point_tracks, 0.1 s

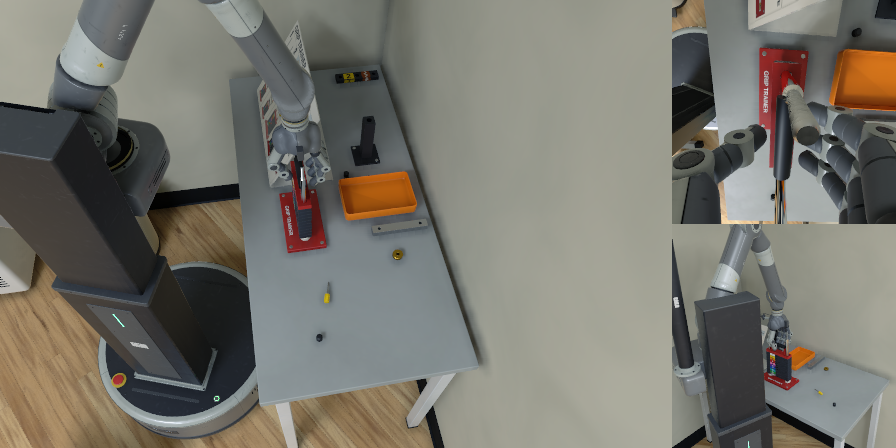R -90 -131 1294, 0 53 85, 98 -16 10, 37, tips 0 -31 175, 30 29 178, 0 29 178, -30 29 178. Base. Camera 1981, 3 -55 -84
0: (296.0, 138.6, 1.192)
1: (287.7, 172.4, 1.291)
2: (310.2, 169.1, 1.296)
3: (0.000, -0.031, 0.175)
4: (0.030, 0.029, 0.178)
5: (0.000, 0.029, 0.178)
6: (-0.030, 0.029, 0.178)
base: (0.000, 0.000, 0.000)

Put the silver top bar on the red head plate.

0: (296.0, 136.6, 1.186)
1: (287.6, 170.7, 1.285)
2: (310.2, 167.3, 1.291)
